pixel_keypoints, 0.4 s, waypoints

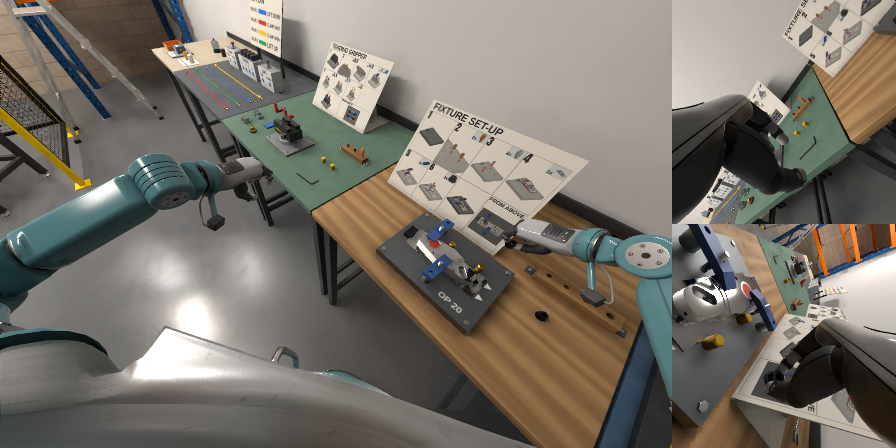R 441 47 556, 19 26 95, -69 -65 32, 4, tips 16 34 124, 16 60 125, 7 45 63. L -188 -88 561, 4 24 97, -64 75 -16, 24, tips 15 -20 124, 15 -74 125, 6 -44 74. Base. Camera 574, 0 -62 -78

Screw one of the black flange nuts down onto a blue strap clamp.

R653462584630501558624498552t502514496i503485495m500500500 L402411501417458499431435502t500500500i500500500m500500499 B500500500
